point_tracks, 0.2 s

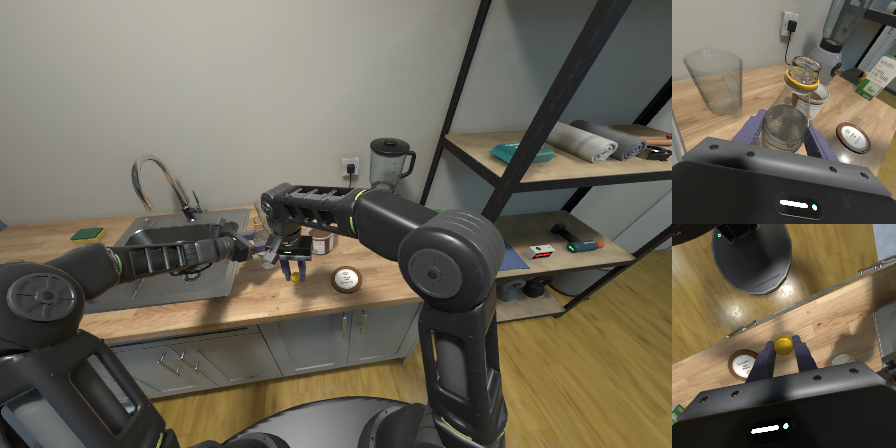R -116 149 646, 0 75 66, -100 -4 4, 31. L -236 53 776, 55 -11 83, 78 41 -47, 61. Camera 698, 0 -75 -66
0: (289.2, 246.5, 0.567)
1: (303.4, 275.1, 0.645)
2: (286.0, 274.3, 0.647)
10: (235.1, 244.7, 0.677)
11: (274.6, 243.5, 0.758)
12: (259.8, 233.2, 0.795)

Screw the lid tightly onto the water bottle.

0: (280.8, 248.7, 0.516)
1: (291.7, 278.7, 0.597)
2: (284.1, 280.2, 0.593)
10: (232.3, 251.6, 0.642)
11: (274.7, 252.5, 0.713)
12: (263.7, 240.7, 0.752)
